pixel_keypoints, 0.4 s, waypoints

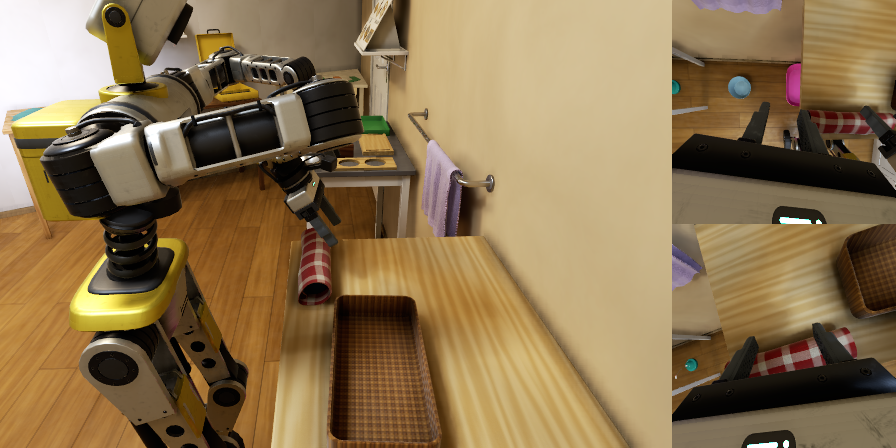R -6 11 918, 55 75 37, -8 49 -87, 77. L -6 -170 1082, 38 84 38, -16 46 -87, 40. Base. Camera 553, -1 -88 -47

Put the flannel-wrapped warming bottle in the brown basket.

R467435505502489499485528503 L478328500 B500500500
